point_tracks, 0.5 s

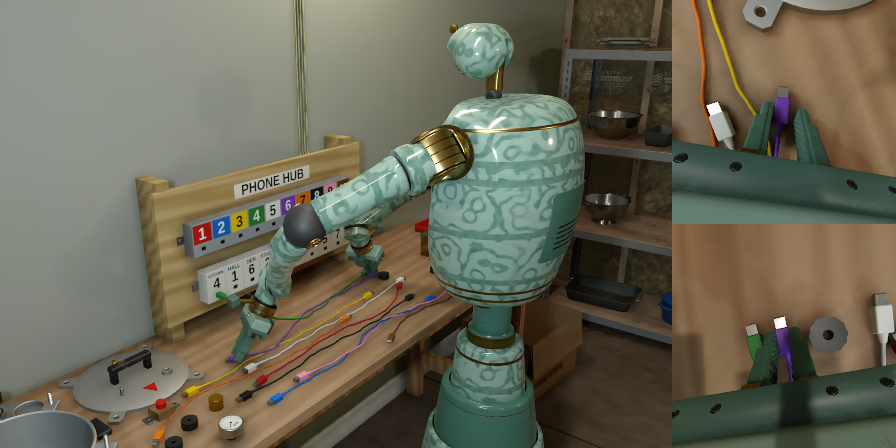R 120 159 2049, 28 69 67, 85 15 -51, 14. L -246 326 1563, -46 88 13, -32 -30 90, 25. Base. Camera 818, -2 -95 -32
0: (362.2, 247.0, 1.969)
1: (366.8, 270.2, 2.058)
2: (375.9, 272.2, 2.040)
10: (258.3, 311.5, 1.548)
11: (235.6, 348.3, 1.584)
12: (238.7, 357.0, 1.543)
base: (0.000, 0.000, 0.000)

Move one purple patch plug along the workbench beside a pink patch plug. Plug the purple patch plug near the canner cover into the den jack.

0: (362.2, 247.1, 1.969)
1: (368.7, 270.7, 2.054)
2: (374.0, 271.9, 2.044)
10: (254.8, 311.5, 1.548)
11: (231.8, 349.5, 1.578)
12: (236.5, 357.9, 1.538)
